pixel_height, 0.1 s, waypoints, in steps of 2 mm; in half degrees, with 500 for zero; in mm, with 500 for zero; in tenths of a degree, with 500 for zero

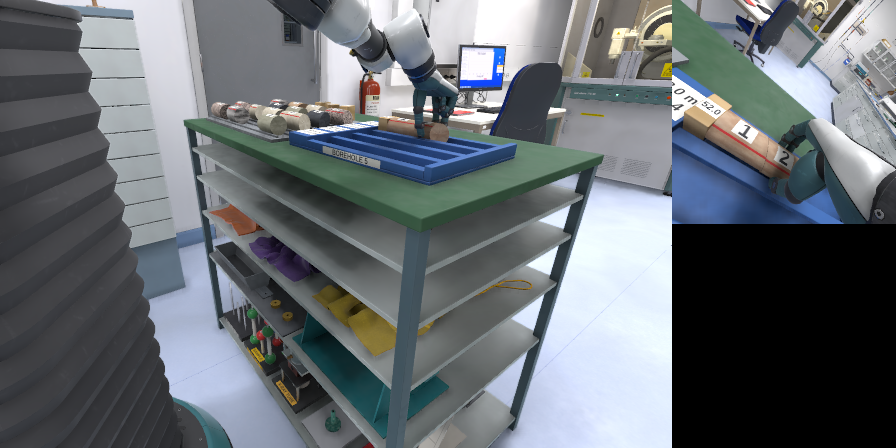R 217 140 849, 6 100 5, 77 -8 64, 42, tips 15 19 124, 24 75 125, 6 76 125, -10 43 56, -22 42 51. Base. Camera 1060, 0 41 91, 100 -1 0

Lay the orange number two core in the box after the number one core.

R428129459501499499488t500499500i500501500m500501500r500500500l500500500 B500500500
